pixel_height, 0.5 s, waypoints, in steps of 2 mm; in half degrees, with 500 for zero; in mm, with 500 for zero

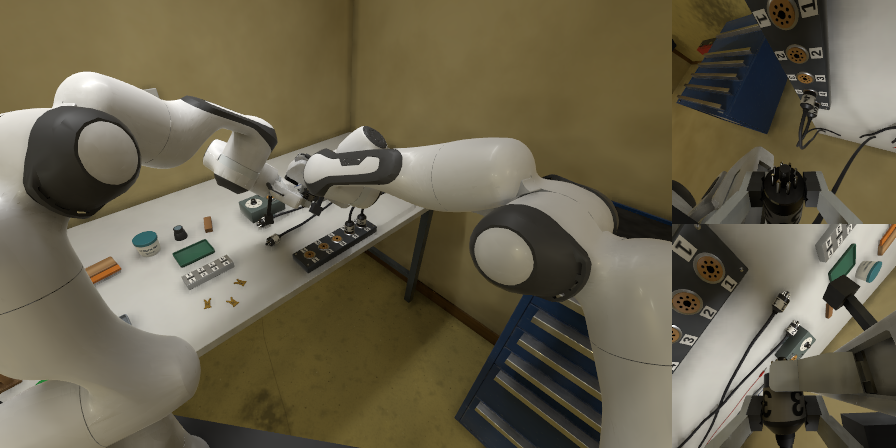R -74 483 764, -57 75 33, -80 -60 -4, 32. L -91 501 756, 82 58 6, -29 31 90, 31. Camera 1528, 0 61 79, 100 0 0

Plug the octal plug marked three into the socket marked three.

R309193523500500500469 L302199516500500500514
